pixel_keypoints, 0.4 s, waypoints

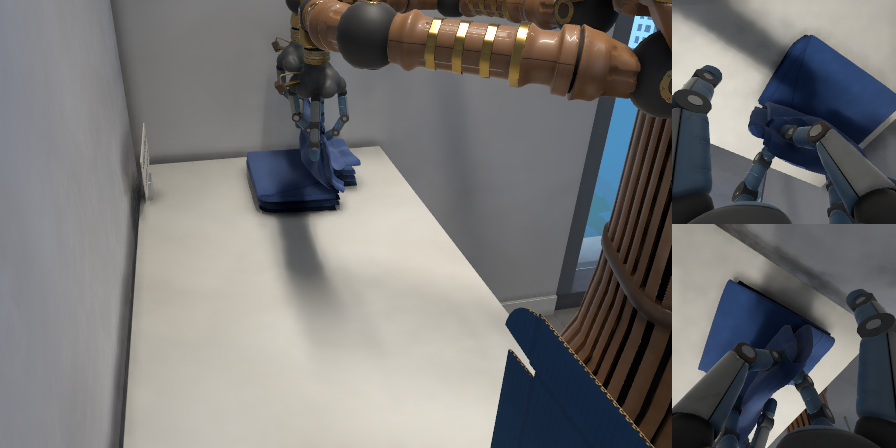R -88 -313 1706, -1 87 49, 100 3 -3, 4, tips 0 -7 174, 116 0 177, 0 16 173, -116 0 177. L -44 -213 1529, 0 87 49, -100 -2 3, 7, tips 0 6 176, 115 0 177, -1 -20 174, -116 0 177. Base. Camera 740, 1 -87 -49

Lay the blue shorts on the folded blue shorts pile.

R442295511440359510446360510t500519486i501500500m500472480r500500500 L453335511450404511458404511t500476482i500500500m500530479r500500500 B500500500
